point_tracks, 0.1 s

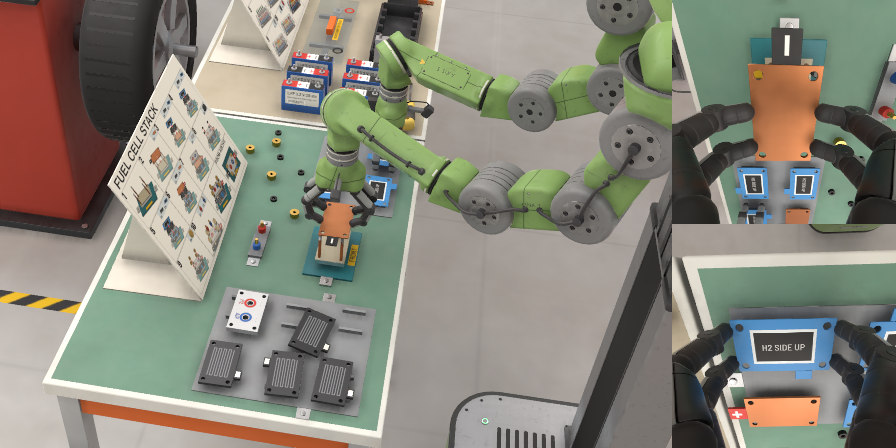R 114 -164 2080, -5 74 67, -16 66 -74, 92, tips 18 -54 147, 18 54 147, -18 54 147, -18 -54 147. L 4 -12 1802, -5 74 67, -99 -14 9, 49, tips 19 33 134, 18 -32 132, -18 -32 132, -18 32 132. Base. Camera 1296, 5 -74 -67
0: (390.7, 105.9, 2.000)
1: (388.7, 135.3, 2.122)
2: (383.0, 165.3, 2.039)
3: (0.018, -0.054, 0.147)
4: (0.018, 0.054, 0.147)
5: (-0.018, 0.054, 0.147)
6: (-0.018, -0.054, 0.147)
10: (340.2, 169.0, 1.722)
11: (319.4, 214.5, 1.805)
12: (354.5, 219.6, 1.800)
13: (0.019, 0.033, 0.134)
14: (0.018, -0.032, 0.132)
15: (-0.018, -0.032, 0.132)
16: (-0.018, 0.032, 0.132)
base: (0.000, 0.000, 0.000)

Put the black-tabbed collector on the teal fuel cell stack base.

0: (390.7, 105.9, 2.000)
1: (388.4, 137.2, 2.116)
2: (383.4, 163.2, 2.045)
3: (0.018, -0.049, 0.148)
4: (0.018, 0.046, 0.148)
5: (-0.018, 0.046, 0.148)
6: (-0.018, -0.046, 0.148)
10: (337.6, 172.9, 1.729)
11: (320.4, 218.5, 1.812)
12: (347.9, 222.6, 1.808)
13: (0.019, 0.021, 0.130)
14: (0.018, -0.014, 0.125)
15: (-0.018, -0.015, 0.126)
16: (-0.018, 0.014, 0.125)
